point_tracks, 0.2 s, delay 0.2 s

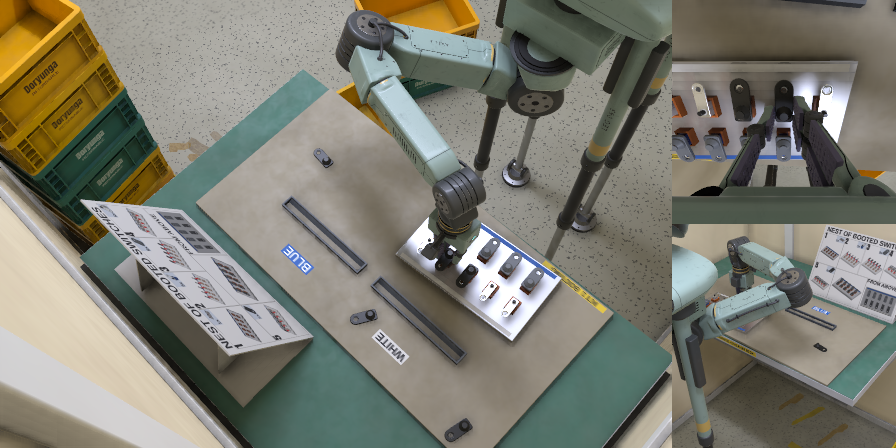R 228 56 1420, 8 44 90, -74 -57 35, 22. Base. Camera 1376, -8 -43 -90
0: (453.1, 224.7, 1.312)
1: (457.6, 257.1, 1.412)
2: (440.7, 244.8, 1.427)
base: (0.000, 0.000, 0.000)

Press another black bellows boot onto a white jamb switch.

0: (453.5, 223.9, 1.309)
1: (455.8, 255.0, 1.411)
2: (442.8, 245.5, 1.422)
